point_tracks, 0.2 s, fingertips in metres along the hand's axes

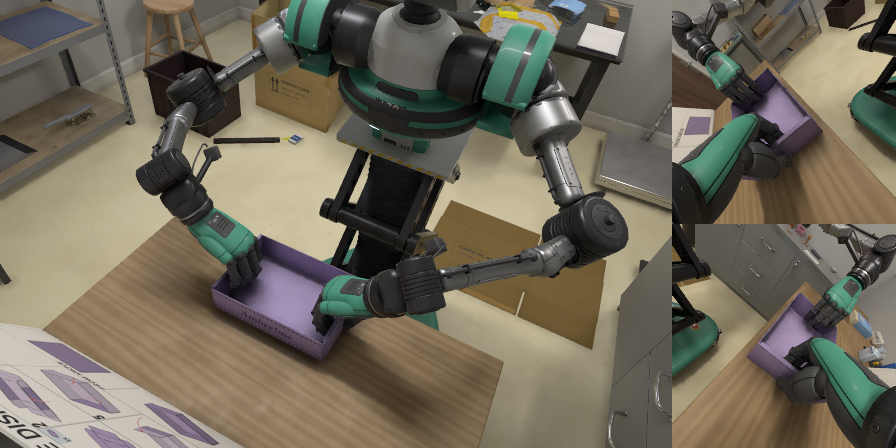R -176 79 845, -7 70 71, 92 32 -22, 2, tips 15 45 122, 21 62 124, 4 61 124, -12 60 121, -27 62 109. L 15 163 783, -8 71 70, 83 43 -35, 2, tips 15 -43 123, 21 -60 124, 4 -59 124, -12 -58 119, -27 -59 109. Base. Camera 688, 8 -70 -71
0: (232.0, 220.2, 0.760)
1: (232.2, 265.0, 0.847)
2: (242.8, 269.1, 0.842)
3 thumb: (0.015, 0.045, 0.122)
4 index: (0.021, 0.062, 0.124)
5 middle: (0.004, 0.061, 0.124)
6 ring: (-0.012, 0.060, 0.121)
7 little: (-0.027, 0.062, 0.109)
10: (351.4, 275.2, 0.699)
11: (349.6, 324.0, 0.779)
12: (338.6, 317.4, 0.787)
13 thumb: (0.015, -0.043, 0.123)
14 index: (0.021, -0.060, 0.124)
15 middle: (0.004, -0.059, 0.124)
16 ring: (-0.012, -0.058, 0.119)
17 little: (-0.027, -0.059, 0.109)
base: (0.000, 0.000, 0.000)

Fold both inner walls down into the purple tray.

0: (232.4, 220.7, 0.759)
1: (232.3, 265.3, 0.847)
2: (243.5, 269.8, 0.842)
3 thumb: (0.015, 0.044, 0.122)
4 index: (0.021, 0.063, 0.124)
5 middle: (0.004, 0.062, 0.124)
6 ring: (-0.012, 0.062, 0.121)
7 little: (-0.027, 0.064, 0.109)
10: (350.6, 275.7, 0.700)
11: (349.4, 324.4, 0.780)
12: (337.5, 317.6, 0.788)
13 thumb: (0.015, -0.042, 0.123)
14 index: (0.021, -0.061, 0.124)
15 middle: (0.004, -0.060, 0.124)
16 ring: (-0.013, -0.058, 0.120)
17 little: (-0.027, -0.061, 0.109)
